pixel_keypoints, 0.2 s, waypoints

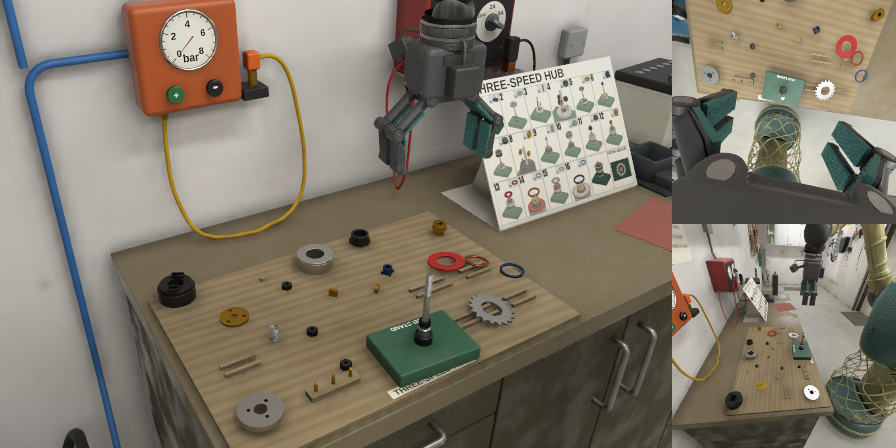R 126 -83 796, -1 86 51, 92 -19 34, 112. Camera 654, 1 -86 -51

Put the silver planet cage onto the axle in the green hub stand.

hold
